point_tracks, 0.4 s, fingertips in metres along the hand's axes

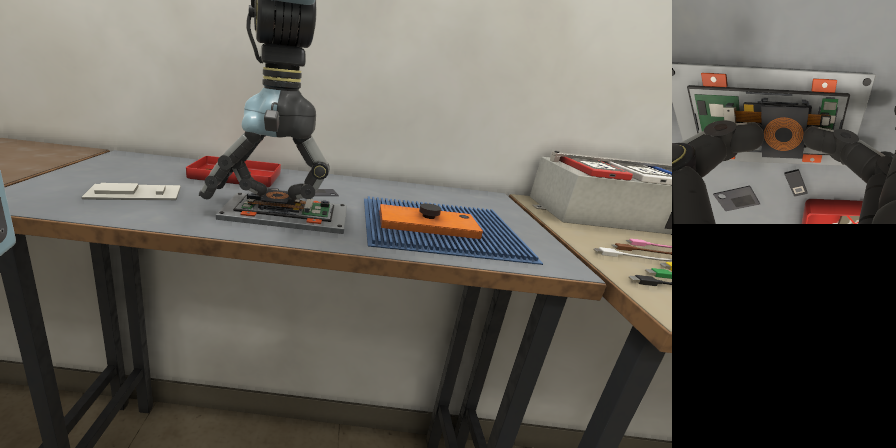R -102 -50 685, -9 93 36, -99 -11 2, 36, tips 0 -31 158, 30 112 167, 0 28 160, -30 112 167. Camera 254, 10 -92 -37
0: (279.1, 123.4, 0.642)
1: (292.1, 196.0, 0.685)
2: (260.0, 192.5, 0.686)
3 thumb: (0.000, -0.031, 0.158)
4 index: (0.030, 0.112, 0.167)
5 middle: (0.000, 0.028, 0.160)
6 ring: (-0.030, 0.112, 0.167)

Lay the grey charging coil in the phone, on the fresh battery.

0: (279.1, 129.1, 0.644)
1: (291.5, 201.0, 0.688)
2: (260.7, 197.6, 0.689)
3 thumb: (0.000, -0.030, 0.157)
4 index: (0.030, 0.116, 0.163)
5 middle: (0.000, 0.027, 0.160)
6 ring: (-0.030, 0.117, 0.163)
